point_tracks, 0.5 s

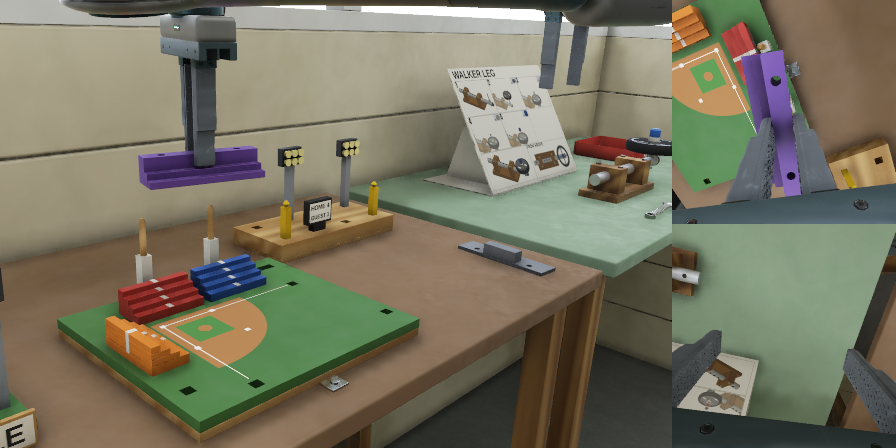R 434 -277 1297, -4 96 29, -63 20 -75, 128. L -170 -88 841, -3 95 30, -54 -27 80, 19. Base. Camera 367, 4 -95 -29
0: (568.3, 14.7, 1.262)
1: (573.4, 78.1, 1.353)
2: (544.5, 81.4, 1.242)
10: (196.1, 54.1, 0.805)
11: (193.2, 149.8, 0.857)
12: (205.0, 155.6, 0.825)
base: (0.000, 0.000, 0.000)

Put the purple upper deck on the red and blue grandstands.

0: (568.3, 14.7, 1.262)
1: (573.4, 78.0, 1.353)
2: (544.4, 81.4, 1.242)
10: (171.5, 75.6, 0.792)
11: (170.4, 173.5, 0.833)
12: (179.5, 176.5, 0.820)
